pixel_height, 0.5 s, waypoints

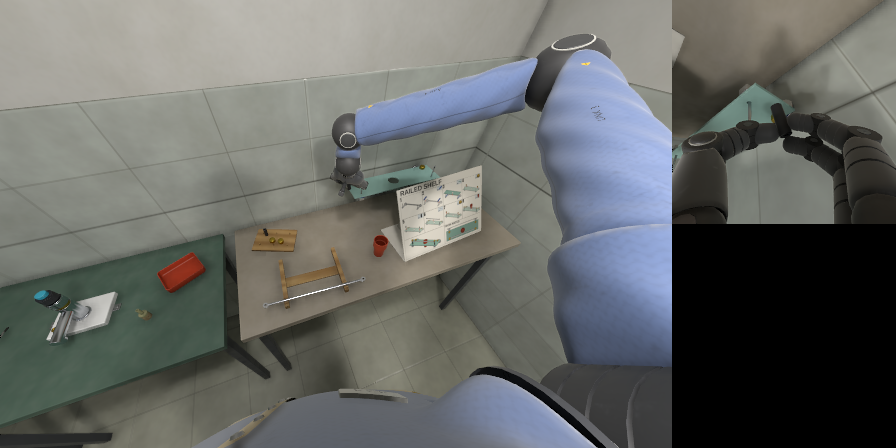R 53 561 750, 7 75 66, -92 -21 34, 5, tips 0 -16 159, 15 12 160, -15 9 159. Base. Camera 790, 0 74 68, 100 0 0

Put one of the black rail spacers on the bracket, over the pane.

R363170264509501510496t500502499i500496498m500501500 B500500500
